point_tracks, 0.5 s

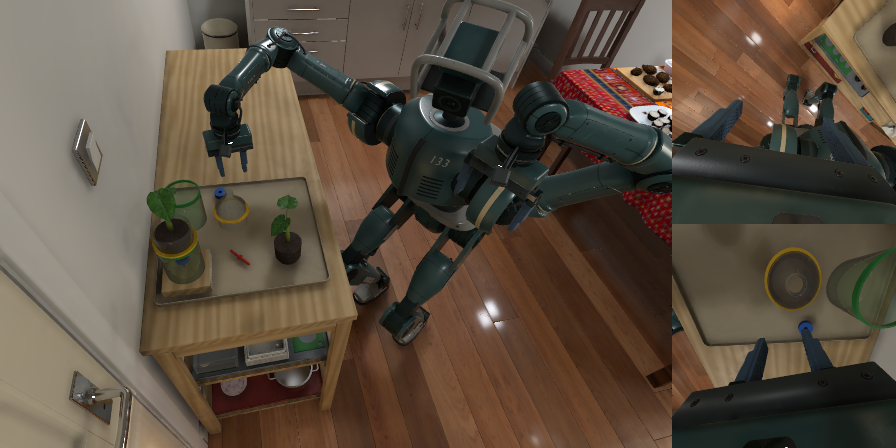R -273 -146 1048, -8 63 78, -93 24 -29, 48. L 281 -36 739, -8 63 77, -67 -61 43, 110. Base. Camera 870, 8 -64 -77
0: (225.9, 131.4, 0.955)
1: (244.8, 165.3, 1.058)
2: (219.2, 170.5, 1.039)
10: (513.0, 154.2, 0.647)
11: (457.6, 183.9, 0.767)
12: (515.6, 224.7, 0.711)
base: (0.000, 0.000, 0.000)

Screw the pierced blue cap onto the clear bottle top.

0: (211.4, 146.3, 1.018)
1: (230.0, 181.3, 1.111)
2: (206.3, 177.6, 1.112)
10: (513.0, 154.1, 0.646)
11: (457.6, 183.9, 0.767)
12: (515.6, 224.7, 0.711)
